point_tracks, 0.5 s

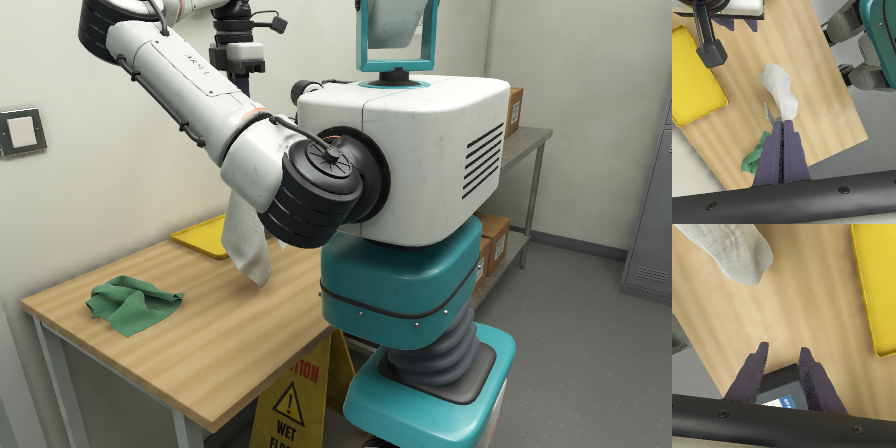R -59 -40 1135, 0 92 39, -42 -35 84, 42. L -176 -166 905, 1 92 38, 58 31 -76, 2. Base. Camera 536, -1 -92 -38
0: (308.7, 156.9, 1.089)
1: (315.0, 210.6, 1.109)
2: (305.1, 202.2, 1.161)
10: (236.5, 68.8, 0.859)
11: (244.6, 136.3, 0.896)
12: (239.6, 134.3, 0.913)
base: (0.000, 0.000, 0.000)

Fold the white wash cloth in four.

10: (236.4, 69.1, 0.859)
11: (244.3, 136.5, 0.897)
12: (239.7, 134.7, 0.912)
